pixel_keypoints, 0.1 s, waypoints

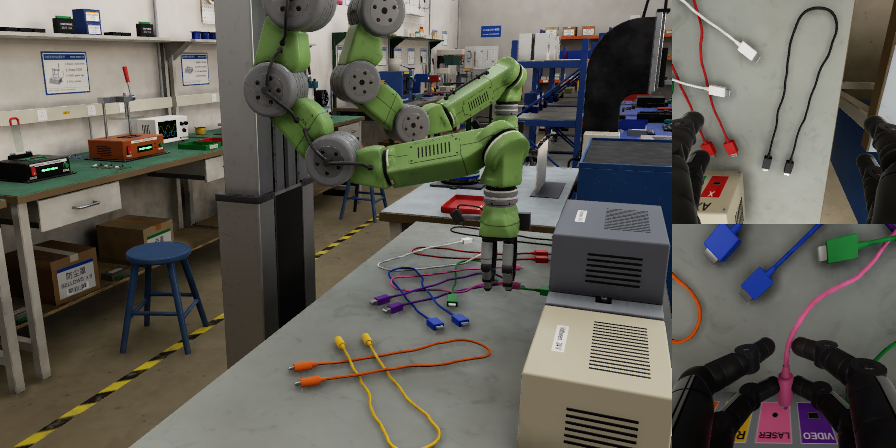R 305 107 1173, 5 97 25, 35 -25 90, 13, tips 19 -14 146, 18 14 146, -18 12 146, -18 -10 146. L 451 -143 1694, 2 97 25, 40 -23 89, 126, tips 18 74 147, 18 -74 147, -18 -74 147, -18 74 147. Base. Camera 487, -2 -97 -25

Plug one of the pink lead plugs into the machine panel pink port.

R679522489676619490678612486t500500500i500500500m500459472r500541471 L667353500669414500661426500 B500500500
